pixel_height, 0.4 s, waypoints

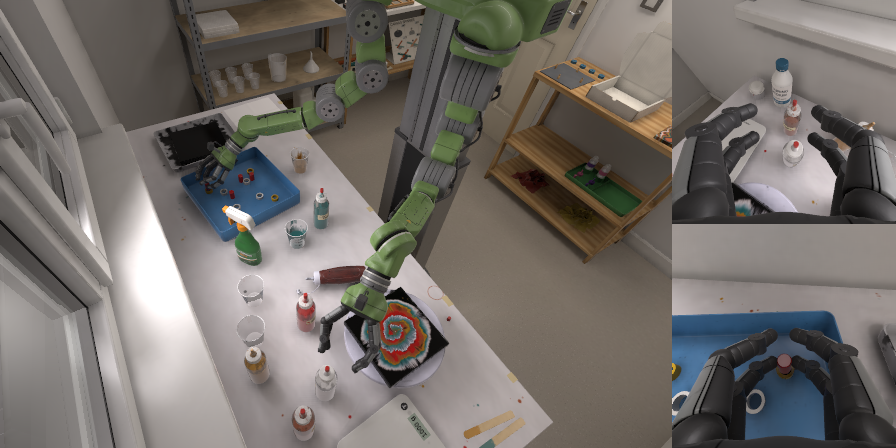R -429 970 978, -64 57 -51, -62 1 78, 12, tips 18 -14 147, 18 14 147, -18 15 147, -18 -15 147. L 50 755 277, -39 57 -72, -88 1 48, 60, tips 18 38 147, 18 -38 147, -18 -38 147, -18 38 147. Base. Camera 1030, 4 77 63, 100 -5 0

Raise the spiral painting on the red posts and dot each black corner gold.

R204182053500500500501t500500500i500501500m500494498r500506498 L341353276500500500501t500500500i500500500m500500500r500500500 B500500500
